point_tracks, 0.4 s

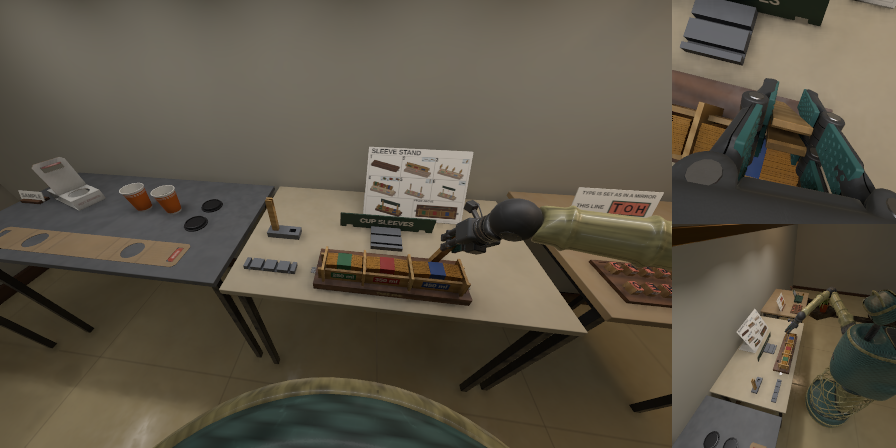R 347 57 676, -7 28 96, 98 20 1, 23. Base. Camera 1443, 0 -75 -66
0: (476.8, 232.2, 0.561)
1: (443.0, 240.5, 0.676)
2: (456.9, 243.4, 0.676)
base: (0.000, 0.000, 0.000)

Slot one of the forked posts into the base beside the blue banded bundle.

0: (477.7, 233.8, 0.561)
1: (447.4, 242.6, 0.676)
2: (453.9, 243.9, 0.676)
